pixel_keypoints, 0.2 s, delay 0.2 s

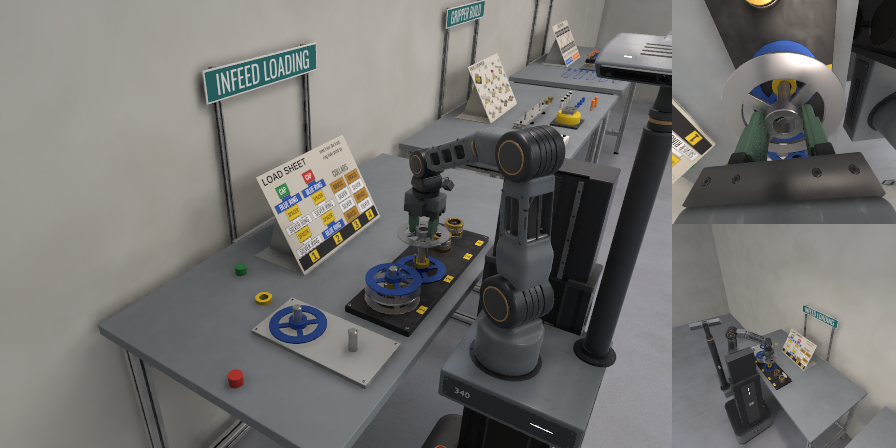R 231 12 1381, 2 88 47, 82 26 -51, 42. Base. Camera 824, -1 -88 -48

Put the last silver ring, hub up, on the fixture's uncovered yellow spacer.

R588452505577510503594517508 B500500500
